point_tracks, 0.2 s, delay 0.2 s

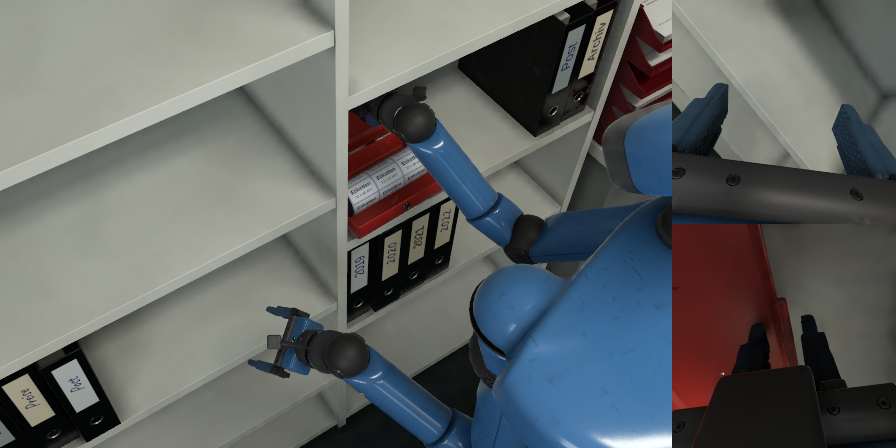R 18 -287 1605, -56 -46 69, -16 -75 -64, 32. L -132 216 1515, -68 -3 74, 31 -92 25, 94. Camera 2214, -1 -61 -79
0: (379.8, 101.7, 1.523)
1: (345.9, 91.2, 1.622)
2: (342.0, 69.0, 1.589)
10: (306.4, 345.9, 1.426)
11: (275.2, 308.4, 1.529)
12: (255.3, 365.8, 1.501)

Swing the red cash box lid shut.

0: (379.8, 101.7, 1.523)
1: (345.8, 90.2, 1.620)
2: (342.3, 70.0, 1.590)
10: (306.5, 345.9, 1.426)
11: (275.2, 308.4, 1.529)
12: (255.4, 365.8, 1.501)
